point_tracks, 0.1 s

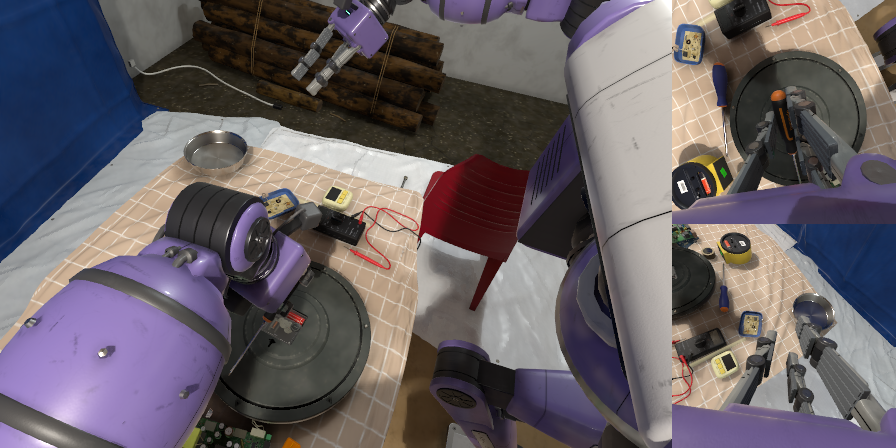R -48 -296 750, -69 66 29, -45 -70 55, 22. L -74 94 544, 11 37 92, 82 49 -29, 18. Camera 608, 9 -65 -76
0: (352.7, 32.7, 0.715)
1: (316.1, 84.9, 0.738)
2: (307.7, 75.2, 0.761)
10: (262.0, 264.8, 0.433)
11: (295.7, 292.3, 0.539)
12: (275.8, 278.7, 0.550)

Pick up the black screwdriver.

0: (352.6, 32.7, 0.715)
1: (316.1, 85.0, 0.738)
2: (307.7, 75.2, 0.761)
10: (255.6, 275.9, 0.420)
11: (295.5, 288.2, 0.531)
12: (280.1, 278.0, 0.539)
